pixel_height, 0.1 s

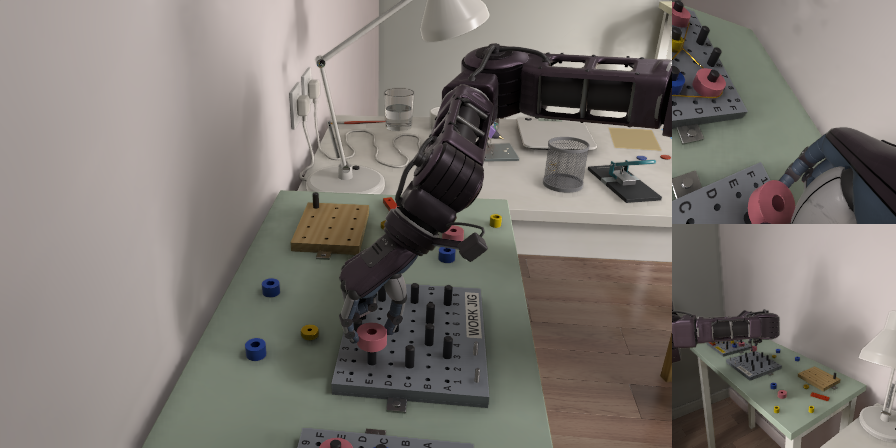R 30 473 622, 0 100 0, -95 0 -32, 19, tips 12 18 104, 13 61 104, 5 38 53, -8 35 47, -18 35 43. Base. Camera 538, -1 47 88, 100 3 0

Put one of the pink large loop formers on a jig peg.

R371332061500500500485t501511498i501491498m500500500r500499501l500500500 B500500500
